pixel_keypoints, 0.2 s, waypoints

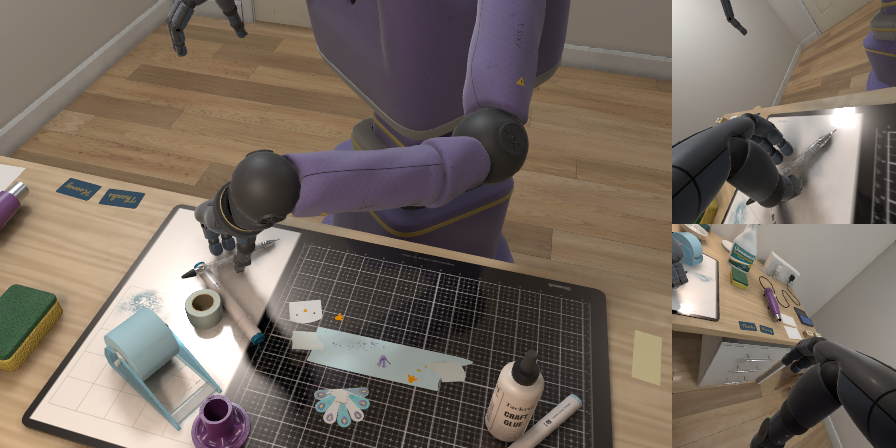R -198 -294 939, 0 72 69, -88 33 -34, 83, tips 17 -11 104, 26 92 107, 7 92 107. L -137 39 777, -11 77 63, 61 55 -57, 26, tips 17 -21 105, 26 -63 107, 7 -63 107. Camera 1338, 0 -72 -69

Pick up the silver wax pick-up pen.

R362122500405211500343232500 L395431500403556502387529498t500500500i500503500m500503500
